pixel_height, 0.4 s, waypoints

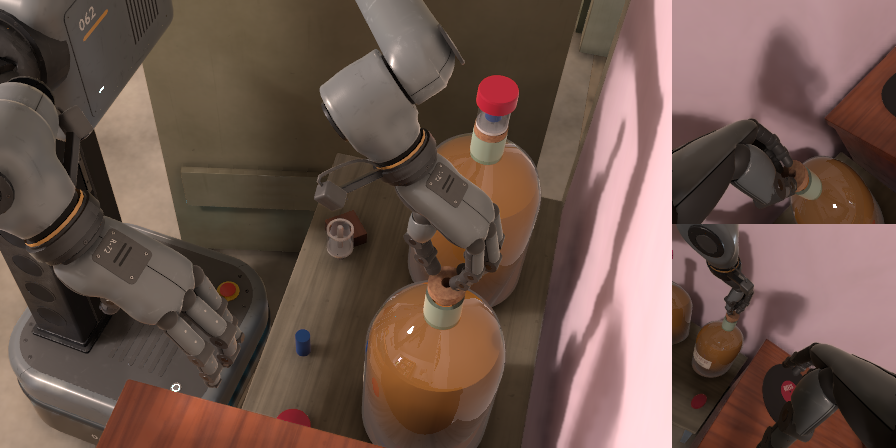R -148 726 429, 0 100 0, 93 0 -36, 96, tips 17 -13 122, 29 106 124, 6 107 125, -18 107 121. L 122 828 556, 3 100 -1, -90 3 43, 14, tips 17 -31 123, 25 -61 124, 6 -62 124, -14 -62 121. Camera 1182, 0 80 60, 100 0 0

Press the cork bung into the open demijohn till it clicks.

R167322456 L445277339t500500500i500499501m500501500r500500500
